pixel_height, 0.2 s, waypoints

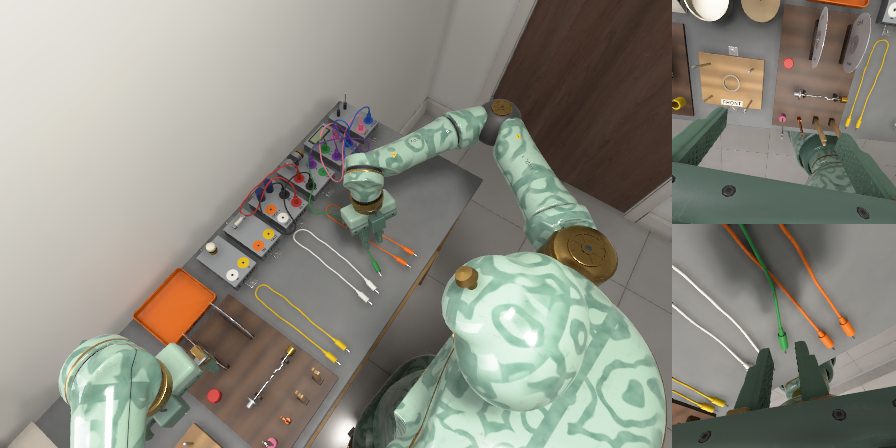R 88 895 411, 14 96 -26, 88 -1 47, 24. L -223 660 54, 0 100 0, 67 0 74, 110. Base. Camera 974, 0 89 45, 100 0 0

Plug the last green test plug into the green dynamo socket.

R373251061482504491500 L178397314 B500500500
